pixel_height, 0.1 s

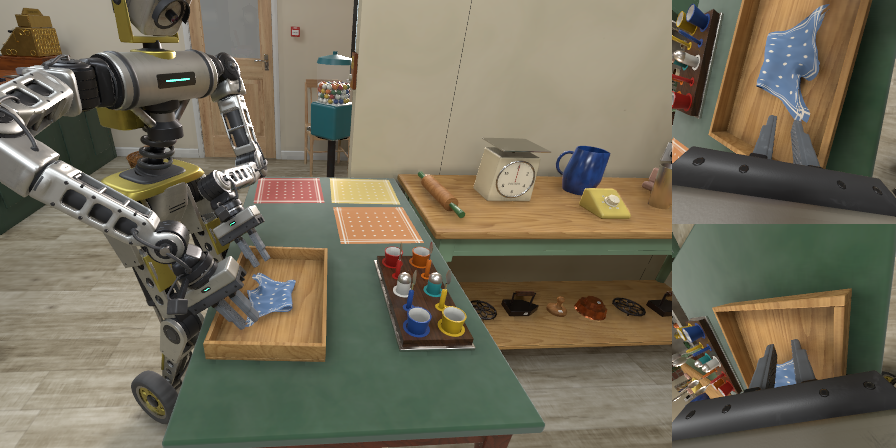R -151 498 543, 57 82 4, -82 57 -6, 22. L -164 500 755, 55 76 -35, -82 57 -6, 22. Base. Camera 543, 2 46 89, 100 -4 0

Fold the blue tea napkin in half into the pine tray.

R242317052 L258254050500500500500 B500500500
